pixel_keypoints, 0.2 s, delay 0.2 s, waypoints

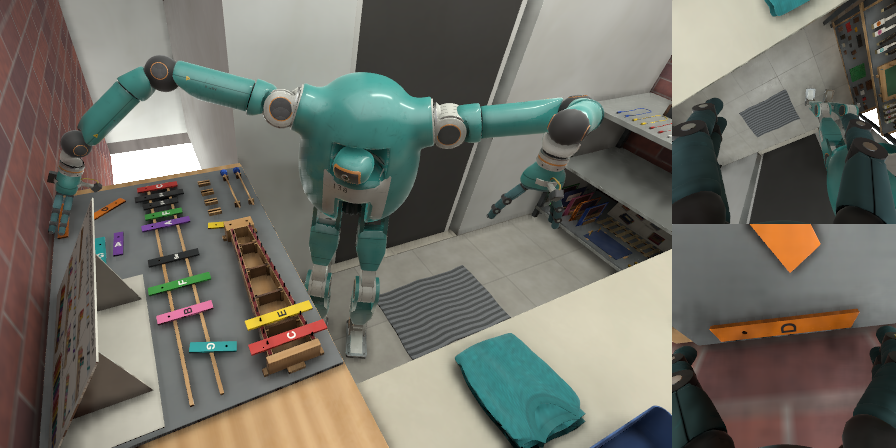R -806 -31 1155, -47 78 40, 38 59 -71, 126, tips 0 -98 129, 12 97 132, -12 98 132. L 449 -17 945, -8 76 65, -99 -11 2, 126, tips 0 75 145, 12 -74 147, -12 -74 147. Base. Camera 1646, 8 -76 -65

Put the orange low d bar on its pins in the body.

R235439509229468508223511509t500500500i500501499m500500500 L706425500655483500716493500 B500500500
